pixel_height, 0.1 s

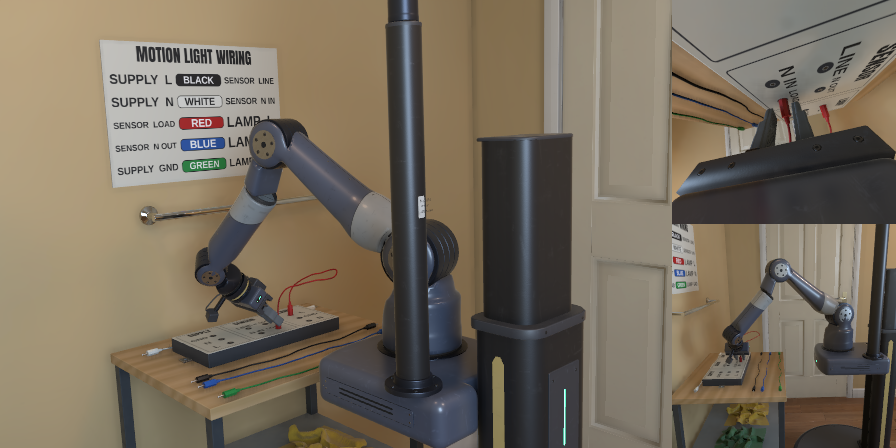R -169 455 1576, 54 70 47, -66 0 75, 25. Base. Camera 516, -1 15 99, 100 4 0

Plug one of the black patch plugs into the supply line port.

R266312078496500505500 B500500500
